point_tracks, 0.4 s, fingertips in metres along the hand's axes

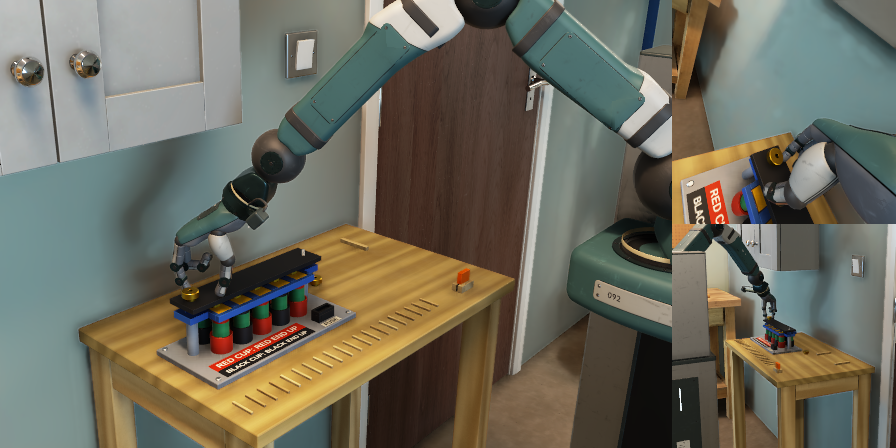R -198 93 1178, -2 93 37, -98 -8 16, 22, tips 15 22 124, 14 75 126, 6 44 74. Base. Camera 628, 2 -93 -35
0: (199.2, 210.5, 1.134)
1: (216.5, 286.7, 1.175)
2: (189.6, 284.0, 1.182)
3 thumb: (0.015, 0.022, 0.124)
4 index: (0.014, 0.075, 0.126)
5 middle: (0.006, 0.044, 0.074)
base: (0.000, 0.000, 0.000)

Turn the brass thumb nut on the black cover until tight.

0: (214.3, 214.1, 1.122)
1: (229.9, 290.8, 1.163)
2: (204.8, 288.4, 1.169)
4 index: (0.016, 0.068, 0.125)
